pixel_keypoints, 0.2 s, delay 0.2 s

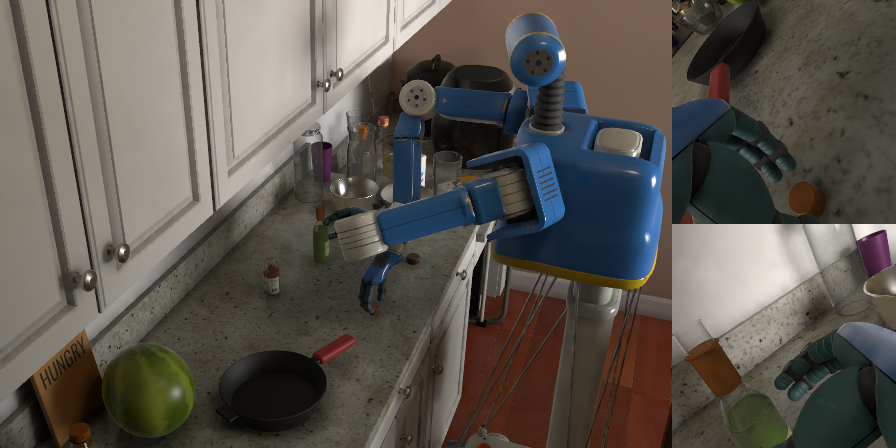R -15 15 2262, -90 43 3, -20 -47 86, 56, tips 15 11 125, 21 82 125, 4 82 125. L 96 195 2061, 0 88 48, 57 -40 72, 41, tips 15 -19 124, 21 -74 125, 4 -75 125. Camera 1194, 0 -88 -48

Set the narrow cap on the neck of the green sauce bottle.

R524482499487518501483501498t500502500i500500500m500499500 L538564505542616503531631506t500490498i500507499m500503500
